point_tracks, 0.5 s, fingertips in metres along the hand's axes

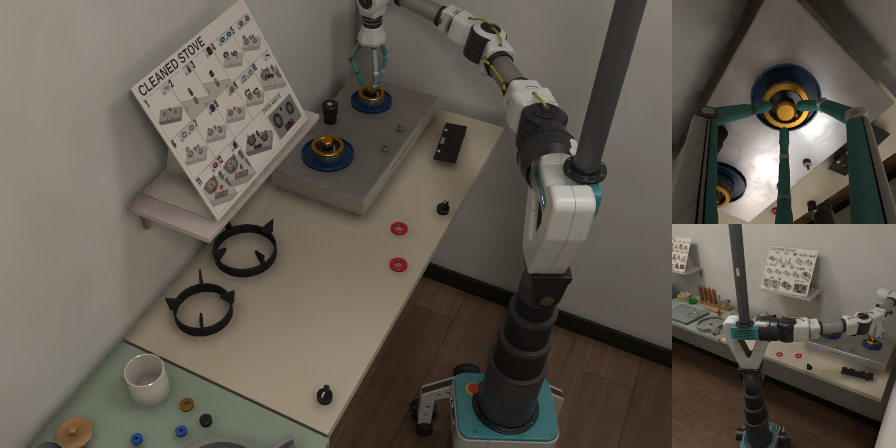R 109 -442 2278, 1 72 69, 94 22 -25, 41, tips 0 -27 199, 23 13 199, -23 14 199. Base. Camera 1434, 0 -71 -70
0: (370.5, 48.3, 2.195)
1: (360.5, 80.7, 2.286)
2: (379.0, 84.0, 2.271)
3 thumb: (0.000, -0.027, 0.199)
4 index: (0.023, 0.013, 0.199)
5 middle: (-0.023, 0.014, 0.199)
base: (0.000, 0.000, 0.000)

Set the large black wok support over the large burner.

0: (364.3, 53.4, 2.112)
1: (351.6, 85.2, 2.204)
2: (370.4, 90.2, 2.192)
3 thumb: (0.000, -0.026, 0.199)
